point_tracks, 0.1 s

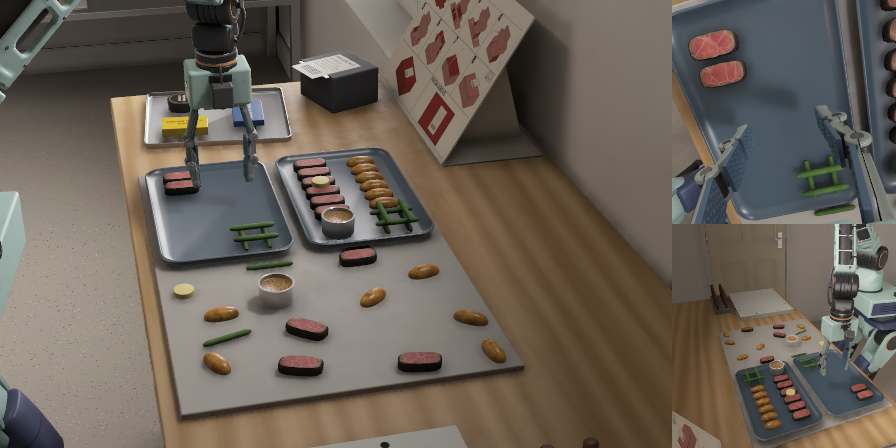R -182 -86 1787, -1 87 50, 97 -12 22, 72. Base. Camera 894, 0 -87 -50
0: (217.6, 100.0, 1.726)
1: (192.5, 172.4, 1.777)
2: (249.4, 166.2, 1.797)
base: (0.000, 0.000, 0.000)

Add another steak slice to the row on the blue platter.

0: (245.2, 108.6, 1.698)
1: (218.8, 182.0, 1.748)
2: (276.2, 175.4, 1.769)
